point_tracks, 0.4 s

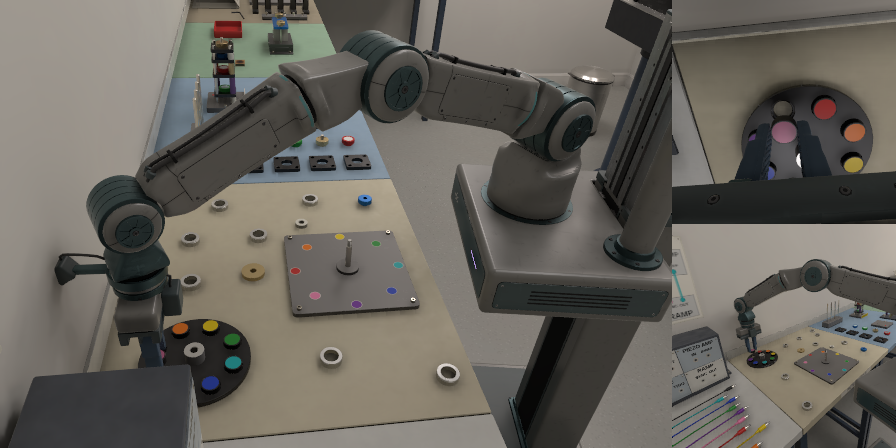R -242 171 748, -4 81 58, -14 -58 80, 23. Base. Camera 1490, 5 -81 -58
0: (139.8, 283.3, 0.678)
1: (152.5, 363.1, 0.730)
2: (156.3, 338.5, 0.765)
base: (0.000, 0.000, 0.000)

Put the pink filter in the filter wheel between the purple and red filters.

0: (135.9, 287.0, 0.680)
1: (149.3, 359.7, 0.741)
2: (151.2, 348.3, 0.757)
